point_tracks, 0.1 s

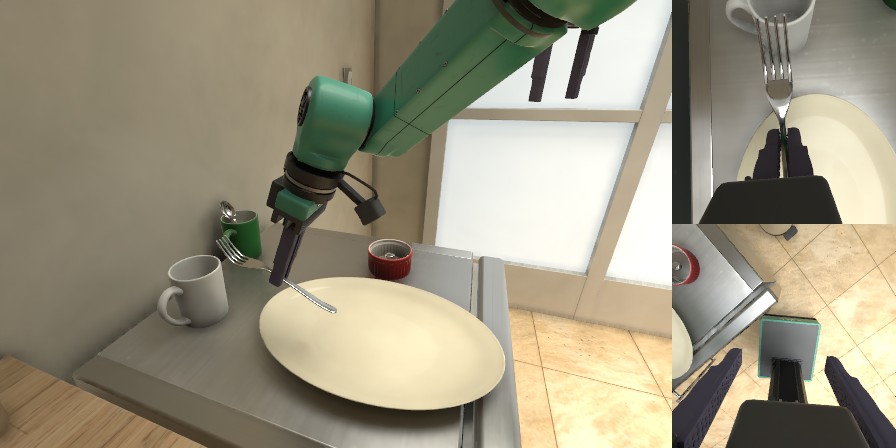R 377 -226 575, 3 91 42, 92 -19 34, 80. L -78 69 466, -32 81 49, 34 -38 86, 7. Camera 375, -3 -91 -42
0: (572.2, 10.0, 0.526)
1: (533.0, 93.4, 0.558)
2: (573.4, 90.3, 0.593)
10: (303.2, 200.1, 0.407)
11: (283.8, 267.8, 0.478)
12: (274.6, 277.5, 0.455)

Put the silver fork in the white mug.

0: (572.3, 10.0, 0.525)
1: (533.1, 93.4, 0.558)
2: (573.5, 90.3, 0.592)
10: (283.1, 186.3, 0.412)
11: (254.6, 249.9, 0.481)
12: (246.8, 256.5, 0.464)
